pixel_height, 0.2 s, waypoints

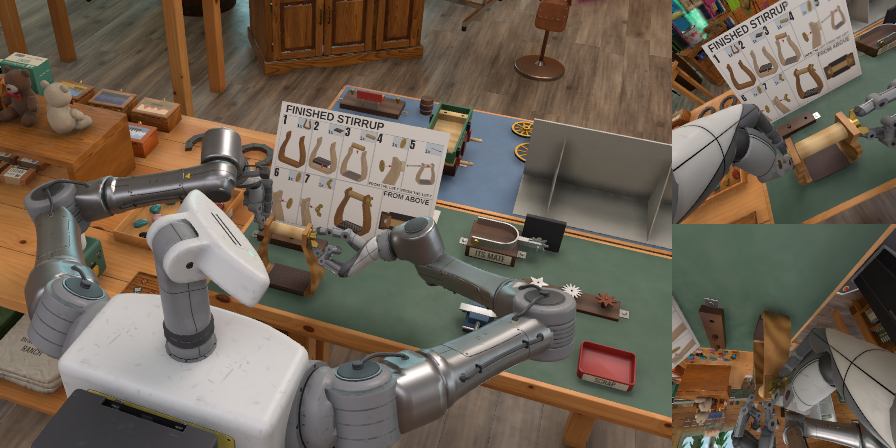R -6 1031 1213, -85 -13 51, -35 87 -36, 11, tips 15 31 134, 16 69 135, 7 47 80, -11 44 72. L -131 1023 1259, 10 96 -24, -31 -20 -93, 0, tips 17 -42 134, 18 -64 134, 7 -49 67, -11 -47 60. Base. Camera 1183, 2 63 78, 100 -3 0

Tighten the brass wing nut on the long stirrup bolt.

R318239152485503504489t501503500i500499500m500500500r500500500 L262222160500500500500t500461479i510548467m500500500r500500500 B500500500
